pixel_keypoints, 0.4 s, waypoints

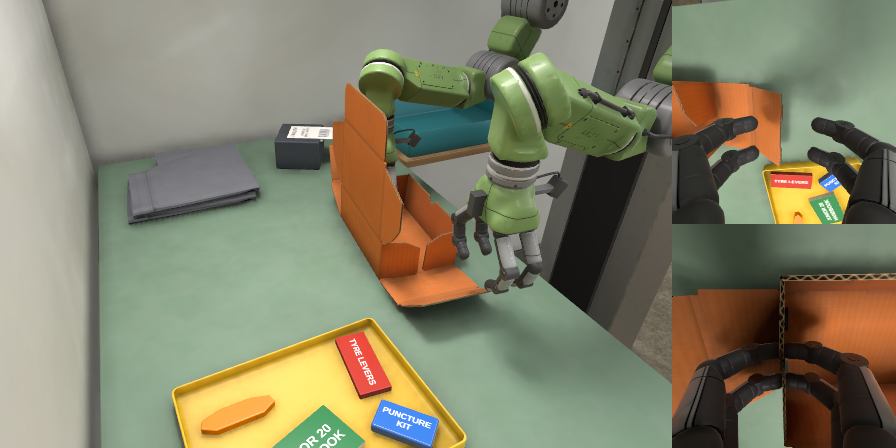R 77 -56 1020, -3 85 53, 31 51 -80, 0, tips 19 -9 130, 18 6 130, -18 7 130, -18 -8 130. L 214 65 685, 0 82 57, 30 55 -78, 54, tips 18 35 135, 18 -35 135, -18 -35 135, -18 35 135. Base. Camera 540, 0 -84 -54

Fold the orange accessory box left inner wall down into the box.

R540380501534456501537463501t500507496i500489494m500489493r500511493 L685540413677677426645611434t500500500i500500500m500500500r500500500 B500500500
